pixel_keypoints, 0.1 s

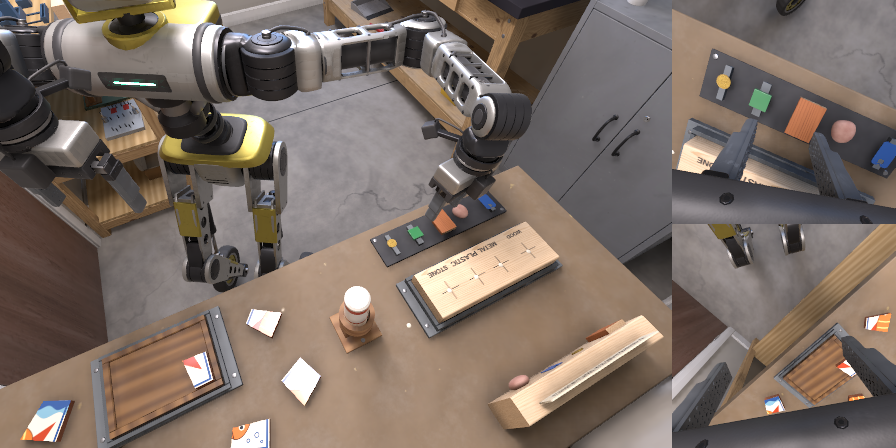R -332 -34 470, 1 55 84, 99 8 -7, 110. L 203 -33 644, -12 55 82, 80 -43 41, 53. Base. Camera 613, -1 -55 -84

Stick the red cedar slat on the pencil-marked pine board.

R194362500 L632404513624459506595481520
